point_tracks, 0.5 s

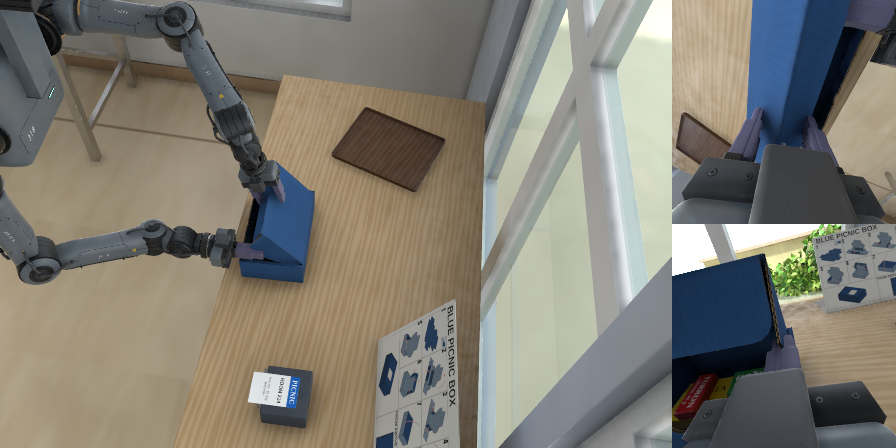R -203 77 1679, 99 14 -1, -12 82 -56, 2. L -176 -73 1701, 22 58 79, -97 6 23, 52. Base. Camera 2324, 4 -57 -82
0: (214.1, 245.8, 1.680)
1: (259.4, 248.4, 1.686)
2: (257.9, 255.5, 1.673)
10: (255.5, 167.4, 1.606)
11: (257.1, 197.0, 1.709)
12: (282.6, 195.2, 1.692)
base: (0.000, 0.000, 0.000)

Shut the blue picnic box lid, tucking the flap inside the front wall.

0: (214.0, 245.7, 1.680)
1: (259.9, 245.9, 1.689)
2: (257.4, 257.4, 1.668)
10: (255.5, 167.5, 1.607)
11: (257.3, 197.1, 1.710)
12: (282.3, 195.4, 1.693)
